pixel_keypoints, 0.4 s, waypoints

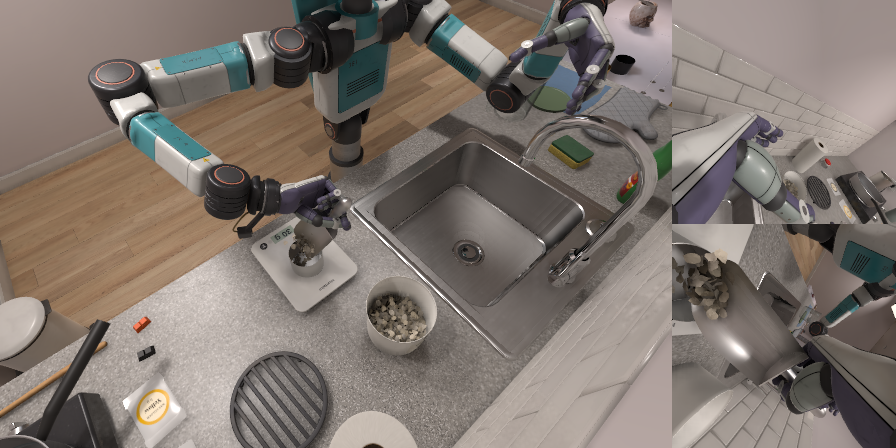R 18 1 659, 82 56 -7, 46 -59 67, 0, tips 16 52 116, 24 53 121, 5 39 117, -8 29 63, -17 31 56. L 320 -225 531, -81 59 1, -53 -73 43, 93, tips 15 10 122, 21 -103 119, 4 -105 123, -13 -106 119, -28 -102 98. Camera 1637, -3 -58 -81

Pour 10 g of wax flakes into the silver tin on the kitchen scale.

R453452482504508483509498481t512529477i493476488m499491494r500500500l501499502 L773206500
